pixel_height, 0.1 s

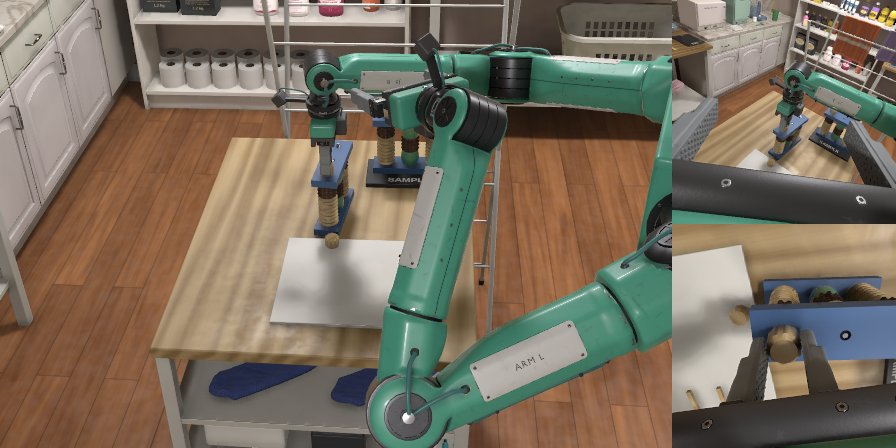R -51 971 1584, 0 100 0, 7 0 100, 29. L 66 598 1185, -41 20 89, 91 -2 42, 110. Base. Camera 1135, -2 58 82, 100 3 0

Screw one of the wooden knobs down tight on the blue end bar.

R326167154500508500489 L393086536500500500500 B500500500
